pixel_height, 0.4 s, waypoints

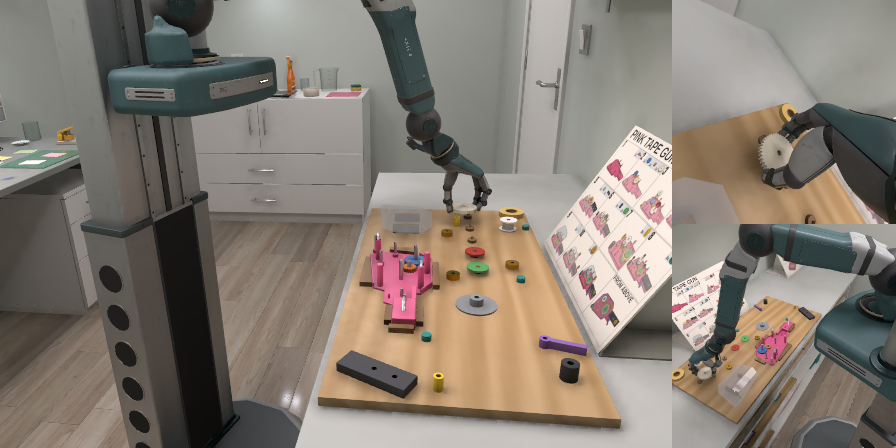R 288 435 1231, 0 100 0, 97 0 25, 52, tips 15 13 124, 24 80 125, 7 80 125. Base. Camera 493, -1 36 93, 100 3 0

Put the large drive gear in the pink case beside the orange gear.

R440217075500524500486t501513498i499493499m500493498 B500500500
